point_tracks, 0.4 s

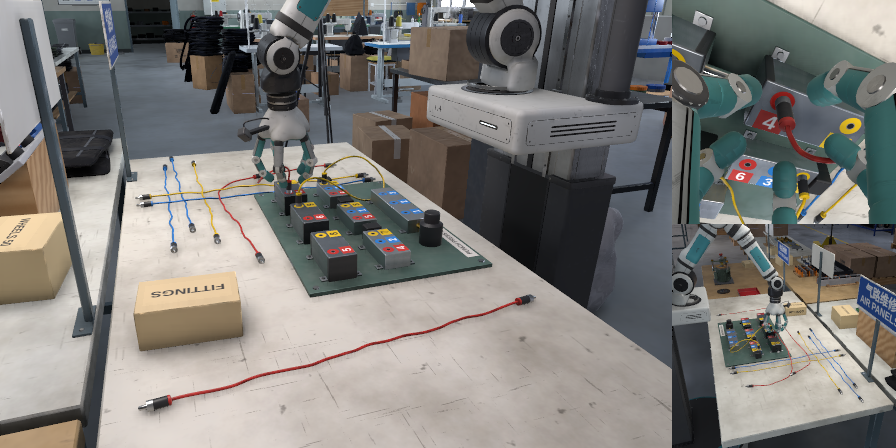R -104 -107 1126, 2 86 51, 16 -51 85, 58, tips 0 -36 146, 34 -11 146, 21 31 146, -21 30 146, -33 -11 146. Base. Camera 437, 0 -92 -39
0: (282.4, 119.5, 1.064)
1: (282.0, 181.2, 1.093)
2: (290.6, 165.7, 1.158)
3: (0.000, -0.036, 0.146)
4: (0.034, -0.011, 0.146)
5: (0.021, 0.031, 0.146)
6: (-0.021, 0.030, 0.146)
7: (-0.033, -0.011, 0.146)
base: (0.000, 0.000, 0.000)

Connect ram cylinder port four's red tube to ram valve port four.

0: (281.9, 97.4, 1.048)
1: (281.5, 160.5, 1.077)
2: (290.2, 146.2, 1.141)
4: (0.035, -0.011, 0.146)
5: (0.021, 0.029, 0.146)
7: (-0.034, -0.011, 0.146)
